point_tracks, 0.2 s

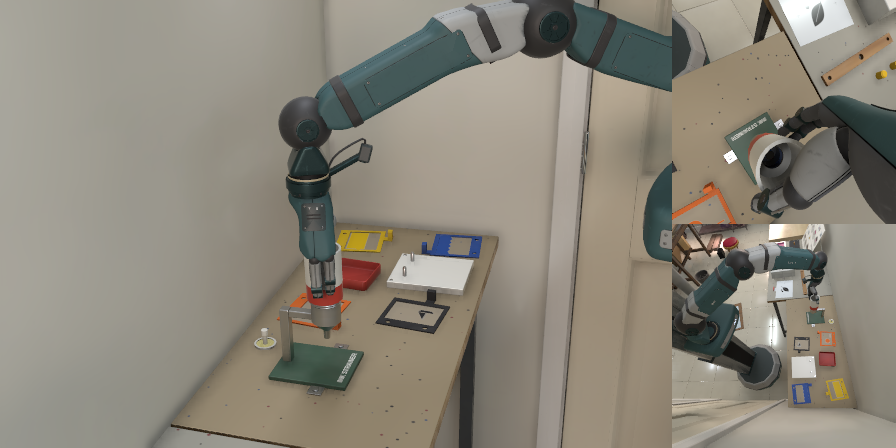R -19 61 1272, 3 50 86, 2 86 -50, 72, tips 14 4 125, 24 91 126, 6 91 125. Camera 743, -4 -92 -39
0: (318.8, 223.7, 1.169)
1: (322.3, 236.7, 1.295)
2: (322.8, 289.4, 1.249)
3: (0.014, 0.004, 0.125)
4: (0.024, 0.091, 0.126)
5: (0.006, 0.091, 0.125)

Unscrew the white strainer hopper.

0: (329.2, 223.4, 1.171)
1: (318.0, 241.9, 1.292)
2: (327.3, 285.1, 1.254)
3: (0.012, 0.012, 0.125)
4: (0.023, 0.088, 0.126)
5: (0.007, 0.087, 0.125)
